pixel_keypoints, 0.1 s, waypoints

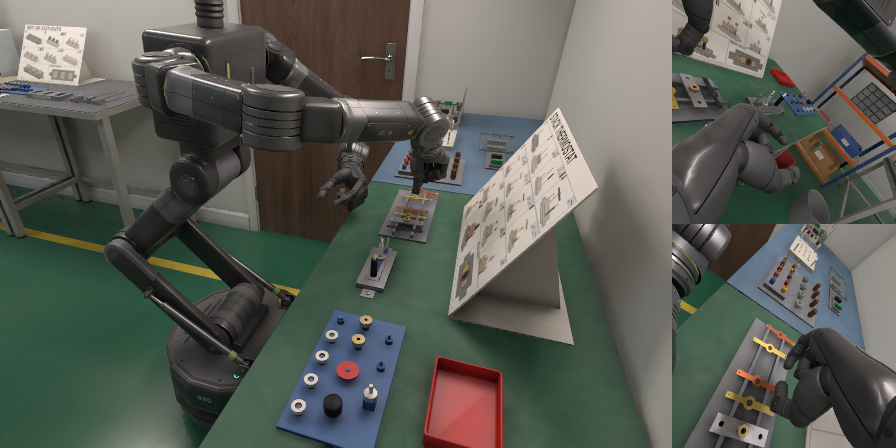R 195 -77 995, -1 87 50, 39 -46 80, 8, tips 18 31 107, 18 63 107, 6 44 74, -10 40 66, -21 39 60. L -12 -58 947, -67 53 -52, -73 -35 59, 19, tips 15 -23 125, 15 -71 125, 6 -44 74, -10 -40 66, -21 -39 60. Base. Camera 491, 1 -87 -50

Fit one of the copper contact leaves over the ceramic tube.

R586383506579460502583451508t500499500i500500500m500499500r500500500l501500500 L528423499486455501501465497t500500500i499500500m500500501r500499500l500500500 B500500500
